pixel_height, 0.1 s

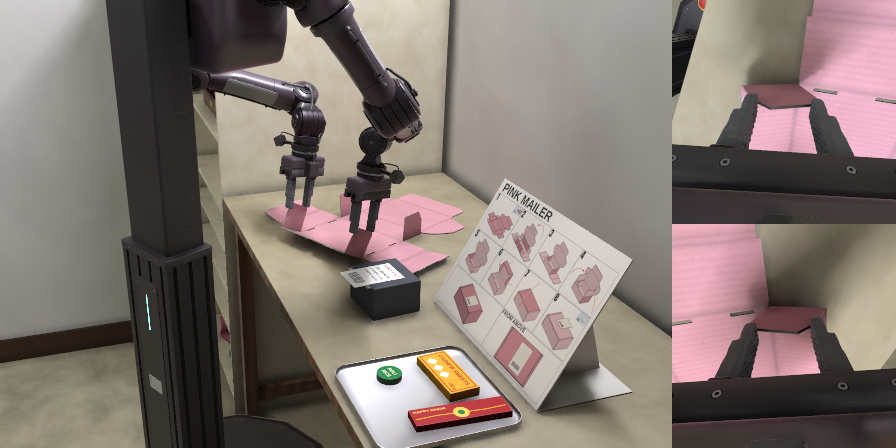R 60 743 1761, -14 98 -13, -70 -19 -69, 48. L -99 743 1923, -14 98 -14, 70 19 69, 48. Base. Camera 827, 0 38 92, 100 0 0

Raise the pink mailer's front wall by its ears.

R366229075486499514501 L302204075487500513499 B500500500
